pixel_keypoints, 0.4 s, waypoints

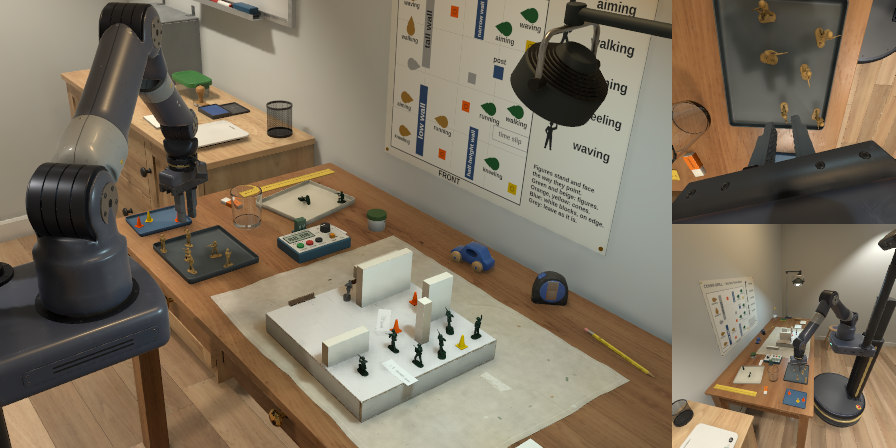R -351 -22 1738, -1 90 44, -56 36 -74, 22. Base. Camera 861, 2 -89 -45

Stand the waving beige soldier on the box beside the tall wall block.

R348444514357509512347517515 B500500500
